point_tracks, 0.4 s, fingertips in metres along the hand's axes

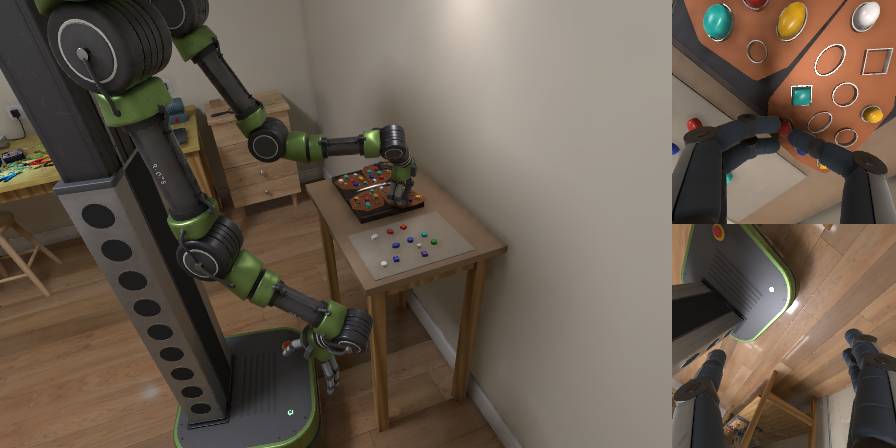R -67 368 1007, -21 77 60, 82 47 -32, 126, tips 0 -75 146, 12 74 147, -12 74 147. L 208 -68 1259, 5 85 53, 57 -46 68, 7, tips 0 13 129, 12 -12 130, -12 -10 130. Base. Camera 1505, -9 -81 -58
0: (317.4, 339.9, 0.935)
1: (286.1, 351.3, 1.030)
2: (332.4, 385.1, 0.984)
3 thumb: (0.000, -0.075, 0.146)
4 index: (0.012, 0.074, 0.147)
5 middle: (-0.012, 0.074, 0.147)
10: (402.0, 166.8, 1.195)
11: (402.5, 199.9, 1.268)
12: (398.7, 203.4, 1.250)
13 thumb: (0.000, 0.013, 0.129)
14 index: (0.012, -0.012, 0.130)
15 middle: (-0.012, -0.010, 0.130)
base: (0.000, 0.000, 0.000)

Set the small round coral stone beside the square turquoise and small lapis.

0: (317.4, 340.0, 0.935)
1: (286.1, 351.4, 1.030)
2: (332.4, 385.2, 0.984)
10: (402.3, 167.9, 1.197)
11: (402.7, 200.9, 1.269)
12: (399.0, 204.4, 1.252)
13 thumb: (0.000, 0.012, 0.129)
14 index: (0.012, -0.010, 0.130)
15 middle: (-0.012, -0.011, 0.130)
